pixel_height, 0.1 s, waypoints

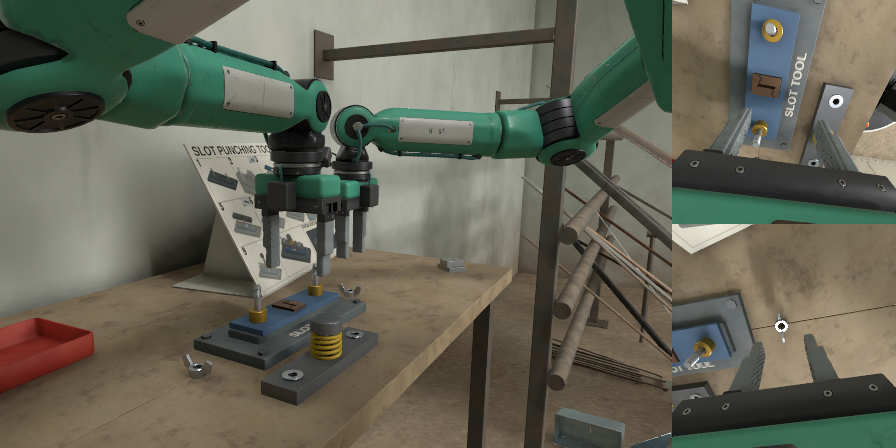R 27 188 871, 0 100 0, 52 0 86, 46. L -52 167 680, 0 100 0, 86 0 -52, 74. Base. Camera 274, 0 16 99, 100 -1 0

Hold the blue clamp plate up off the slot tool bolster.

R350247087500500500500 L291268092501500500500 B500500500
